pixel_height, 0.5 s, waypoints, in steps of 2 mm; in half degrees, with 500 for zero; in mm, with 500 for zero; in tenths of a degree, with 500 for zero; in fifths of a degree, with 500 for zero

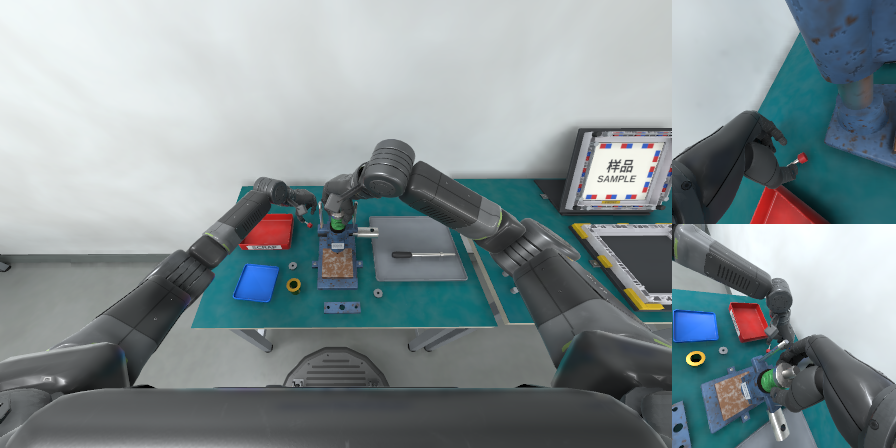R 7 428 358, 0 100 -1, -64 1 76, 29, tips 15 24 124, 24 69 126, 6 68 125, -10 40 62, -21 40 56. L -104 634 525, 0 100 0, -64 0 -77, 20, tips 15 -22 125, 15 -71 126, 6 -43 74, -10 -41 66, -22 -39 59. Base. Head 0 52. Camera 1443, 0 79 61, 100 0 0

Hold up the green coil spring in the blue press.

R338195539500500500485t503530489i497484495m500486494r500501494l500501497 L307215405499500500501t500501500i500501500m500500500l500500500 B500500500
